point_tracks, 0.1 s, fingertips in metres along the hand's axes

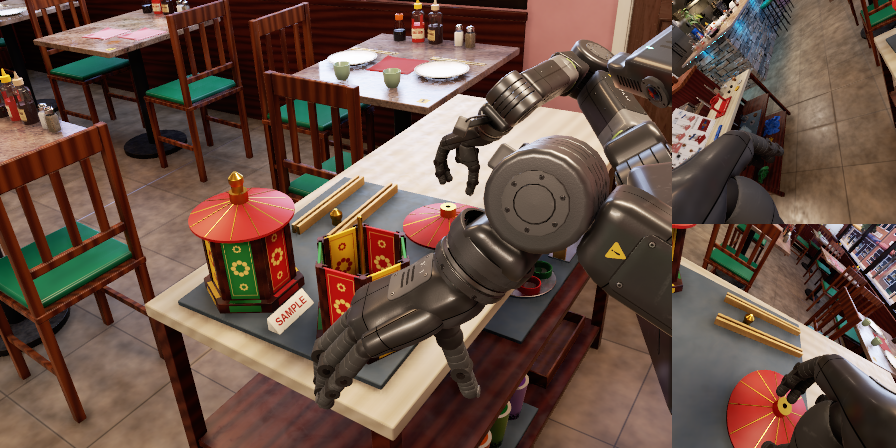R 235 -80 1243, 6 85 53, -58 -40 71, 48, tips 15 15 125, 23 79 126, 6 79 125, -10 40 66, -22 39 60. L 55 136 558, 8 86 51, 98 2 -19, 96, tips 15 12 123, 21 -106 124, 4 -106 125, -13 -107 122, -28 -104 102. Base. Camera 748, -8 -86 -51
0: (459.3, 123.8, 1.180)
1: (469.4, 188.0, 1.219)
2: (444.1, 175.4, 1.267)
3 thumb: (0.015, 0.015, 0.125)
4 index: (0.023, 0.079, 0.126)
5 middle: (0.006, 0.079, 0.125)
6 ring: (-0.010, 0.040, 0.066)
7 little: (-0.022, 0.039, 0.060)
10: (394.7, 265.4, 0.496)
11: (467.2, 384.4, 0.547)
12: (333.2, 375.0, 0.569)
13 thumb: (0.015, 0.012, 0.123)
14 index: (0.021, -0.106, 0.124)
15 middle: (0.004, -0.106, 0.125)
16 ring: (-0.013, -0.107, 0.122)
17 little: (-0.028, -0.104, 0.102)
base: (0.000, 0.000, 0.000)

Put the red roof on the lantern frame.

0: (453.3, 131.8, 1.242)
1: (463.7, 192.6, 1.280)
2: (439.4, 181.1, 1.328)
7 little: (-0.021, 0.039, 0.060)
10: (394.8, 265.1, 0.496)
11: (467.4, 384.1, 0.546)
12: (333.3, 374.8, 0.568)
